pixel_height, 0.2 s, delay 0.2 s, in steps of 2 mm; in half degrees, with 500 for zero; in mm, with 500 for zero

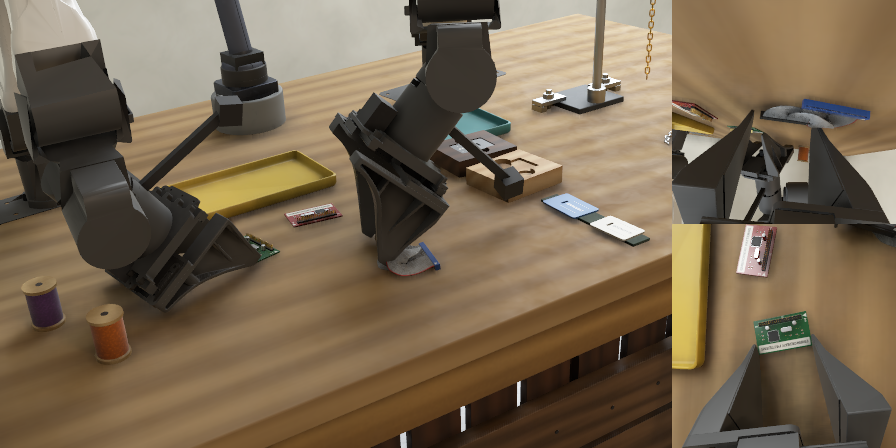R -132 391 766, 44 82 37, 65 0 -76, 54. L 13 392 757, -65 75 -14, 22 1 -98, 59. Camera 1265, -3 44 90, 100 8 0

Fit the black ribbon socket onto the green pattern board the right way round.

R233244437500500500499 L380239437500500500495
